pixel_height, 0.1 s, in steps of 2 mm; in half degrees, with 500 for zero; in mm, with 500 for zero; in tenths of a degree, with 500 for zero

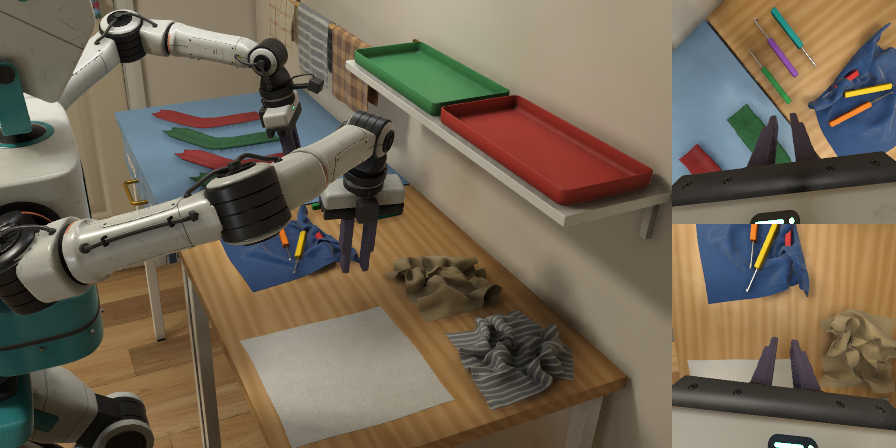R 34 701 1088, -6 98 16, 97 2 23, 22. L -75 703 1424, 21 98 -1, -13 1 -99, 22. Base. Camera 1554, 0 50 87, 100 0 0

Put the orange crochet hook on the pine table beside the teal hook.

R354262426500500500497 L296178425497515498500 B500500500
